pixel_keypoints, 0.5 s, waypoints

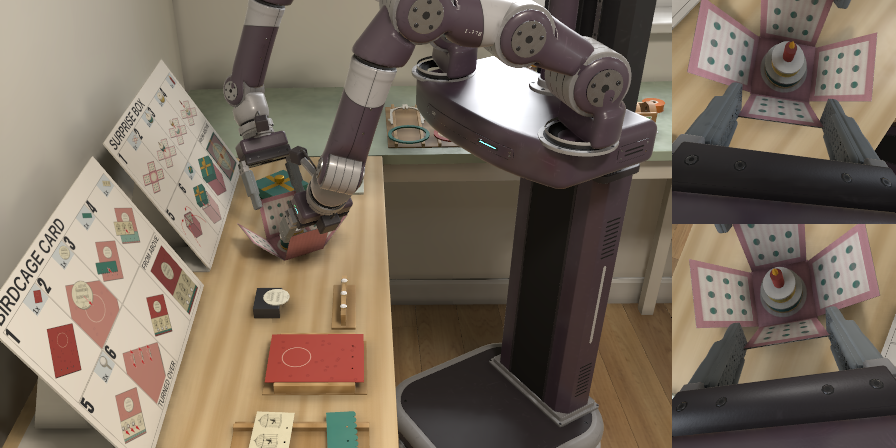R -113 -53 1467, 31 95 -6, -88 27 -38, 81. L -52 5 1369, -26 39 88, 89 -26 38, 81. Base. Camera 1592, -3 -85 -52

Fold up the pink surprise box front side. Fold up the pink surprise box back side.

R421373508461451510417468511 L490470495497503494451525495
